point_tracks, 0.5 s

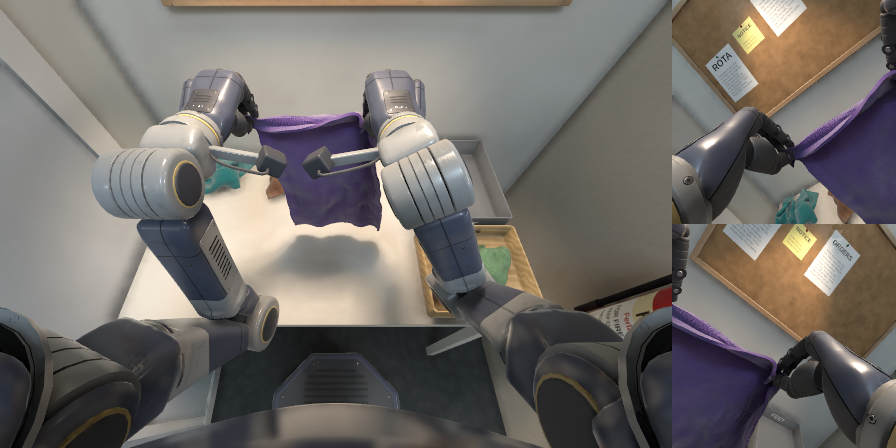R 58 -175 444, -3 -14 99, -4 -99 -14, 3, tips 15 37 125, 21 54 127, 5 56 125, -13 48 121, -27 49 110. L -143 -176 444, 4 -13 99, -4 99 13, 0, tips 15 -37 125, 23 -52 126, 4 -52 126, -13 -47 122, -27 -49 110. Base. Head 0 58. Camera 1508, 0 -53 -85
0: (386.8, 89.9, 0.325)
1: (370.8, 123.0, 0.445)
2: (370.5, 108.0, 0.442)
3: (0.015, 0.037, 0.125)
4: (0.021, 0.054, 0.127)
5: (0.005, 0.056, 0.125)
6: (-0.013, 0.048, 0.121)
7: (-0.027, 0.049, 0.110)
10: (211.8, 89.0, 0.325)
11: (247.5, 121.5, 0.446)
12: (247.5, 108.7, 0.443)
13: (0.015, -0.037, 0.125)
14: (0.023, -0.052, 0.126)
15: (0.004, -0.052, 0.126)
16: (-0.013, -0.047, 0.122)
17: (-0.027, -0.049, 0.110)
base: (0.000, 0.000, 0.000)
head: (-0.001, 1.012)

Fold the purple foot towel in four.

0: (392.4, 103.1, 0.335)
1: (375.4, 136.0, 0.455)
2: (375.1, 123.7, 0.454)
3: (0.017, 0.056, 0.118)
4: (0.020, 0.040, 0.121)
5: (0.005, 0.051, 0.123)
6: (-0.013, 0.048, 0.122)
7: (-0.027, 0.050, 0.110)
10: (222.0, 98.4, 0.331)
11: (254.1, 133.2, 0.452)
12: (254.5, 120.9, 0.450)
13: (0.017, -0.056, 0.117)
14: (0.020, -0.038, 0.120)
15: (0.005, -0.046, 0.122)
17: (-0.028, -0.049, 0.110)
